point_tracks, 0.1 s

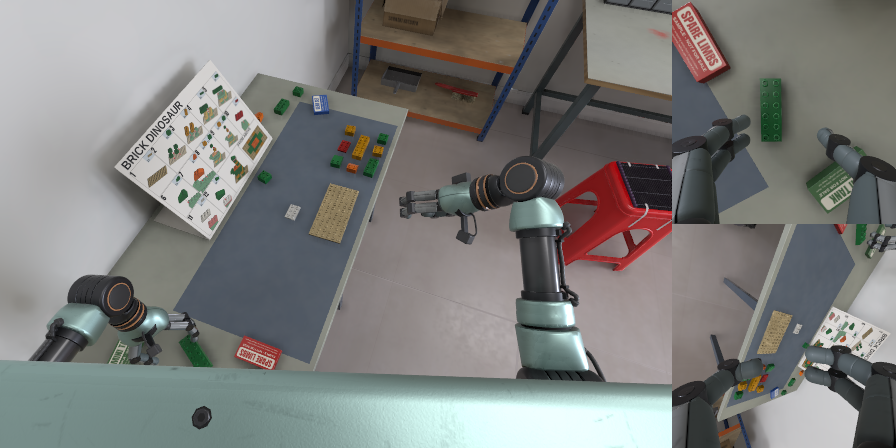R 162 -25 694, -59 17 79, -81 -11 -58, 40, tips 0 -29 129, 12 28 131, -12 28 131. L -365 274 741, 15 65 75, -78 54 -32, 74, tips 0 46 146, 12 -44 147, -12 -46 147. Base. Head 2 60. Camera 852, 0 -50 -87
0: (463.8, 197.8, 0.599)
1: (421.8, 212.9, 0.711)
2: (402.6, 209.2, 0.677)
3: (0.000, -0.029, 0.129)
4: (0.012, 0.028, 0.131)
5: (-0.012, 0.028, 0.131)
10: (140.1, 322.8, 0.651)
11: (151.4, 359.6, 0.726)
12: (190.8, 332.1, 0.755)
13: (0.000, 0.046, 0.146)
14: (0.012, -0.044, 0.147)
15: (-0.012, -0.046, 0.147)
base: (0.000, 0.000, 0.000)
head: (0.034, 1.047)

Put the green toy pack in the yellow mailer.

0: (463.8, 197.6, 0.600)
1: (421.8, 212.7, 0.712)
2: (402.6, 209.1, 0.677)
4: (0.012, 0.028, 0.130)
5: (-0.012, 0.029, 0.130)
10: (122.7, 317.2, 0.643)
11: (130.3, 353.2, 0.718)
12: (174.4, 334.0, 0.740)
